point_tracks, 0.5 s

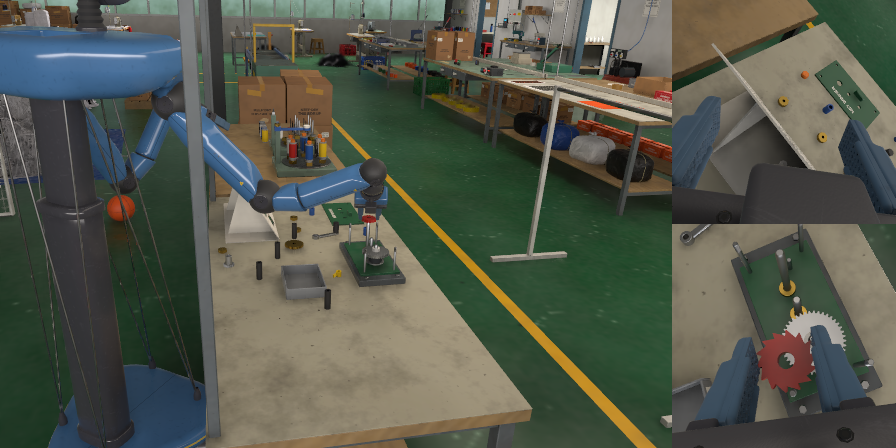R 102 -30 1724, 0 50 87, 100 3 -2, 41. L -448 -365 2125, 60 31 74, 77 1 -63, 94. Base. Camera 1621, 3 -93 -37
0: (370.2, 191.9, 1.620)
1: (358.1, 213.0, 1.724)
2: (378.0, 213.6, 1.723)
10: (191.5, 112.2, 2.036)
11: (226.3, 125.0, 2.089)
12: (207.0, 128.1, 2.161)
base: (0.000, 0.000, 0.000)

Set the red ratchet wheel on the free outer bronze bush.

0: (370.0, 191.7, 1.619)
1: (359.5, 212.8, 1.723)
2: (376.2, 213.3, 1.722)
10: (191.2, 112.1, 2.036)
11: (226.1, 124.9, 2.088)
12: (206.8, 128.0, 2.160)
base: (0.053, 0.006, 0.098)
